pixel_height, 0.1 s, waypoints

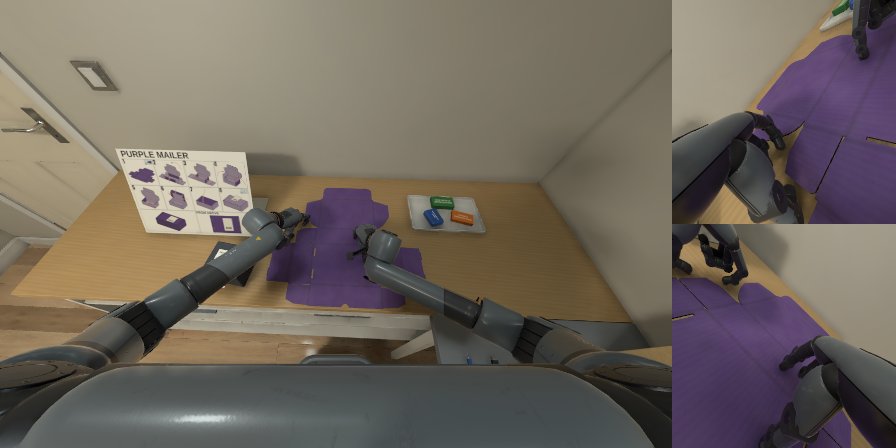R 89 693 392, -2 100 2, -17 -2 99, 57, tips 13 -5 123, 28 92 126, 6 44 66, -13 41 58. L -144 705 469, 4 99 9, -53 10 -84, 28, tips 17 -16 108, 27 -77 109, 6 -44 75, -13 -41 67. Base. Head 0 55. Camera 711, 0 82 58, 100 0 0

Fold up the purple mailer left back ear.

R360249000500499499485t503518502i499490501m500501498r500501499 L297229005500500500501t500500500i500500500m500499500r500500499 B500500501 E497499
